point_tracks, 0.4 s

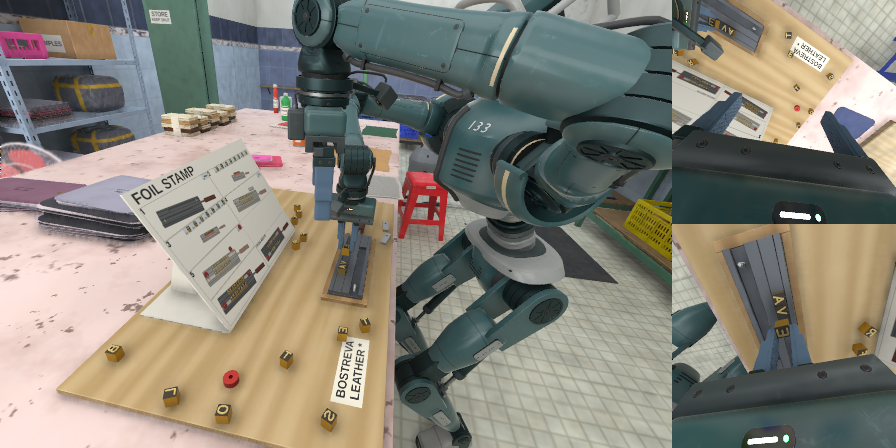R 26 49 728, -6 87 48, -98 -14 13, 17. L -22 -46 438, -6 87 48, 9 48 -87, 110. Base. Camera 480, 6 -87 -48
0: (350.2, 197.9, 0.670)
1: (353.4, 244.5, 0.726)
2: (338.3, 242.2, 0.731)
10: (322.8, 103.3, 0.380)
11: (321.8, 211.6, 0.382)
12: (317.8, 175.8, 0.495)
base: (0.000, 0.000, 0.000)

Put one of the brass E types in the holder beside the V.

0: (349.9, 199.2, 0.677)
1: (351.4, 245.4, 0.732)
2: (339.6, 243.5, 0.736)
10: (322.8, 103.3, 0.380)
11: (321.8, 211.6, 0.382)
12: (317.8, 175.7, 0.495)
